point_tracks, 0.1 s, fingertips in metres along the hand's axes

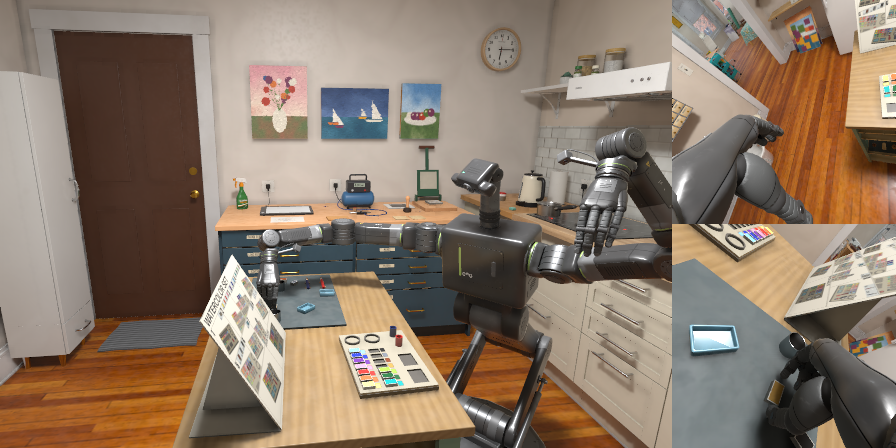R -216 275 1410, 0 97 24, 13 23 -96, 24, tips 15 20 125, 16 74 126, 6 43 74, -10 40 66, -21 39 59. L 532 39 850, 0 97 24, 67 -17 72, 96, tips 15 12 123, 21 -106 124, 4 -106 125, -13 -107 122, -28 -104 102. Base. Camera 632, 0 -97 -23
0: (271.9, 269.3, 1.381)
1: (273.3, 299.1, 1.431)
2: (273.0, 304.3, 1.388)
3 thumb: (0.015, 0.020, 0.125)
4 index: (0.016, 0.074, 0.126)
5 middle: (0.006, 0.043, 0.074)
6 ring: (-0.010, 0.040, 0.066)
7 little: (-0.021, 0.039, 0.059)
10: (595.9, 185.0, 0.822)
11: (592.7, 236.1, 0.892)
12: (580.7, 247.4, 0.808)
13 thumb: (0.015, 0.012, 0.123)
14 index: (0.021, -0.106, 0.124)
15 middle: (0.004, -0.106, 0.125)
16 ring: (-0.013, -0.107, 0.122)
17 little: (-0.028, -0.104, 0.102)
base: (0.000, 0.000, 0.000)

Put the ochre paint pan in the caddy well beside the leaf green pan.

0: (271.9, 271.6, 1.384)
1: (273.3, 301.7, 1.430)
2: (273.0, 306.2, 1.394)
3 thumb: (0.015, 0.027, 0.124)
4 index: (0.016, 0.067, 0.125)
5 middle: (0.006, 0.043, 0.073)
6 ring: (-0.010, 0.040, 0.065)
7 little: (-0.021, 0.039, 0.058)
10: (595.8, 184.9, 0.822)
11: (592.6, 236.1, 0.892)
12: (580.5, 247.3, 0.808)
